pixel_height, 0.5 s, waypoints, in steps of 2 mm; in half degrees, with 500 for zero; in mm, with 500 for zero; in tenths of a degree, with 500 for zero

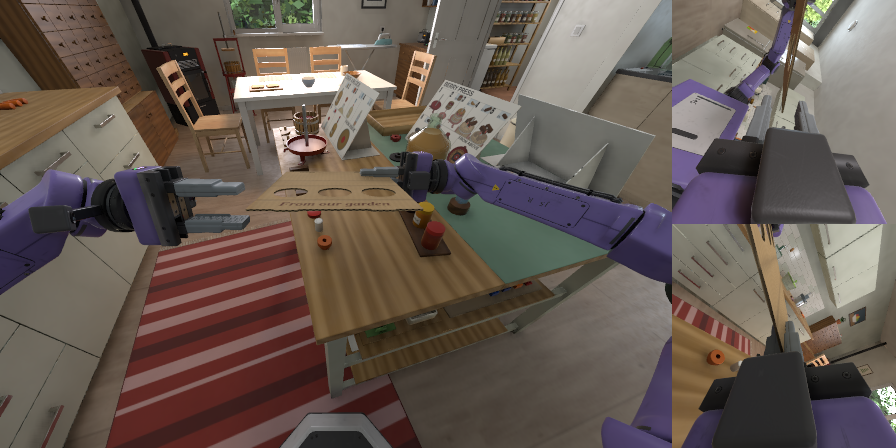R 62 248 401, -100 0 0, 0 -94 34, 6. L -133 186 230, 100 1 0, 1 -94 34, 36. Base. Camera 1280, 0 69 72, 100 0 0

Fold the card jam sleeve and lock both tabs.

R365176516500500500497 L285205547500500500500 B500500500
